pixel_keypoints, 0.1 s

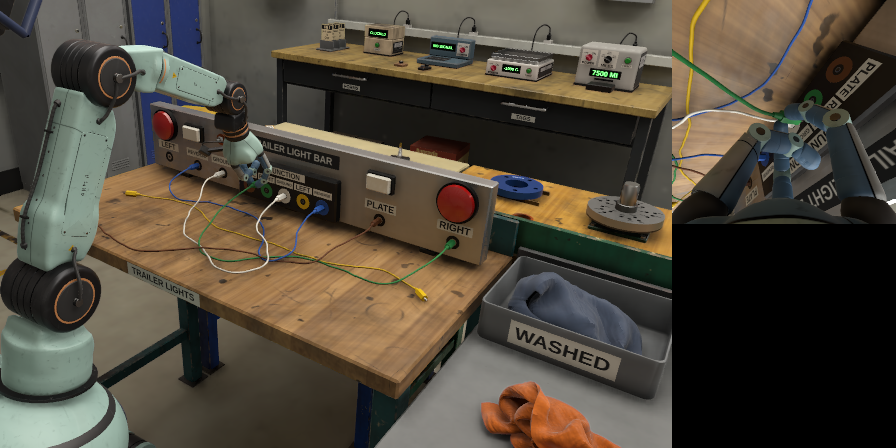R -203 -101 1467, 16 70 69, 50 -66 56, 18, tips 0 28 99, 12 3 142, -11 2 142. Base. Camera 1485, 4 -91 -42

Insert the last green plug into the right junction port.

R408378508419440510425432504t500500500i485499492m515500492
